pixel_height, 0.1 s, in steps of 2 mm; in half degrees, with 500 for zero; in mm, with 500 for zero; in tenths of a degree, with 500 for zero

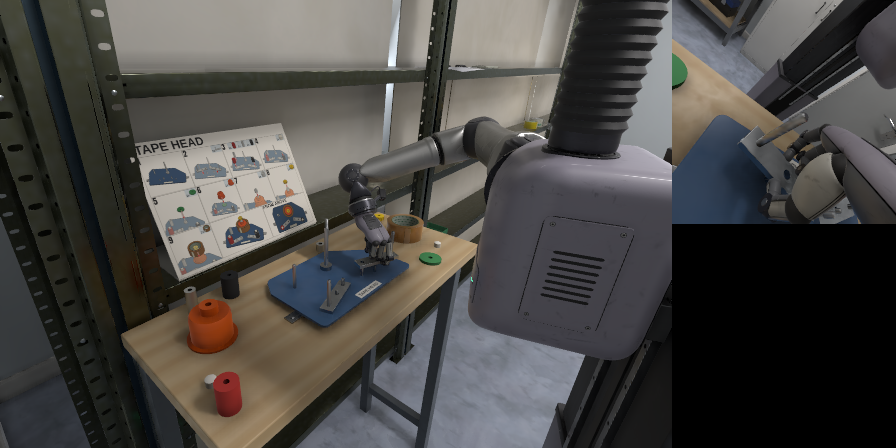R 105 430 737, 0 100 2, 49 2 -87, 14, tips 14 21 91, 15 57 91, 6 37 53, -9 36 47. Base. Camera 1370, 1 41 91, 100 -2 0

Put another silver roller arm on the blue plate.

R376263467500500499486t500509497i501490496m500500500r500500500
